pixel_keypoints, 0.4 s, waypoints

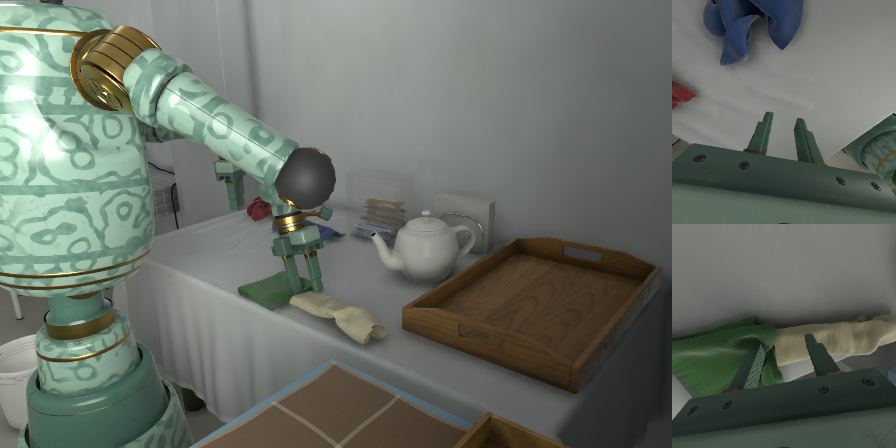R -60 128 1112, 24 96 12, 68 -8 -73, 57. L -261 -55 1425, 5 95 32, -23 32 -92, 31. Base. Camera 495, -5 -95 -31

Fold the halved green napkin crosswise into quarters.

R445504507447588507471587507 L396401500 B500500500
